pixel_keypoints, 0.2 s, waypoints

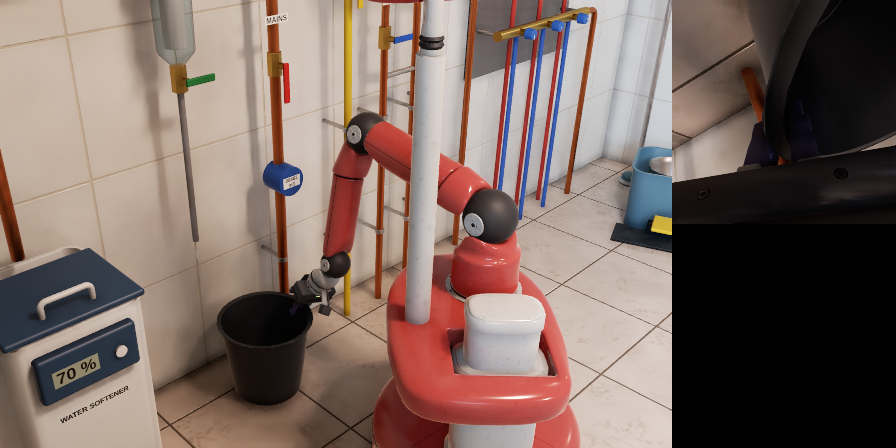R -107 237 2042, -47 61 63, -79 2 -61, 11. Camera 1359, 0 -88 -47

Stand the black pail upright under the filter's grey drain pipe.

R480584494463621493457621496
